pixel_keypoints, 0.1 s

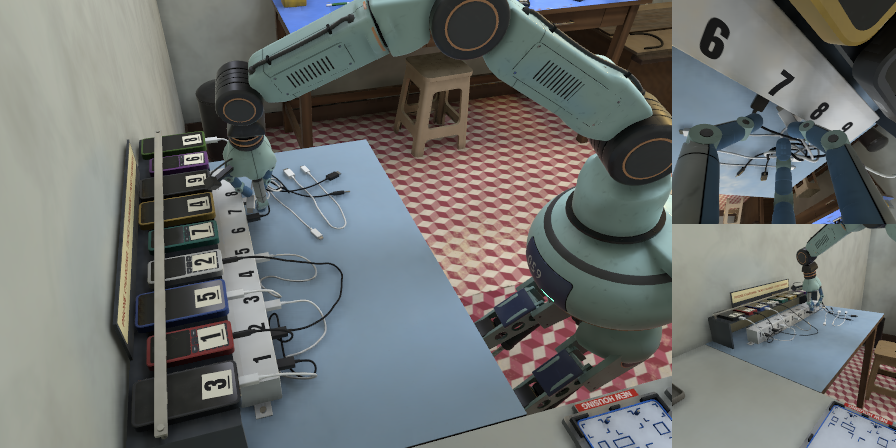R -158 -63 986, -4 55 84, -37 -78 50, 25, tips 0 -36 147, 12 7 147, -12 6 146. Base. Camera 672, 0 -75 -66

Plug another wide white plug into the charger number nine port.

R411383501419462496414432501t500500500i500500500m500501500 B500500500
